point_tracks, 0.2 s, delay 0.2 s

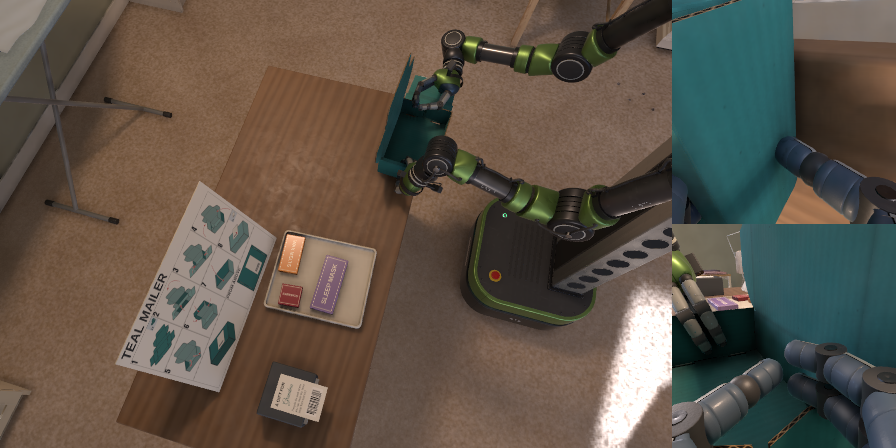R 246 -351 1340, -73 64 -24, -68 -71 19, 1, tips 0 -9 145, 12 9 147, -12 9 147. L 185 -138 1313, -14 -18 97, -44 89 10, 5, tips 0 3 142, 12 -18 146, -12 -19 146. Base. Camera 1197, -1 -37 -93
0: (446.8, 79.6, 1.368)
1: (421.7, 105.2, 1.338)
2: (416.5, 100.4, 1.342)
3: (0.000, -0.009, 0.145)
4: (0.012, 0.009, 0.147)
5: (-0.012, 0.009, 0.147)
10: (412.4, 178.5, 1.196)
11: (397.8, 178.8, 1.314)
12: (401.6, 171.0, 1.312)
13: (0.000, 0.003, 0.142)
14: (0.012, -0.018, 0.146)
15: (-0.012, -0.019, 0.146)
base: (0.000, 0.000, 0.000)

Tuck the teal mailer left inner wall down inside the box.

0: (446.3, 80.7, 1.373)
1: (421.3, 106.3, 1.343)
2: (416.0, 101.4, 1.347)
3: (0.000, -0.010, 0.145)
5: (-0.012, 0.008, 0.146)
10: (411.8, 180.4, 1.209)
11: (398.1, 179.9, 1.327)
12: (401.2, 173.7, 1.325)
13: (0.000, -0.003, 0.139)
14: (0.012, -0.010, 0.144)
15: (-0.012, -0.010, 0.143)
base: (0.000, 0.000, -0.001)
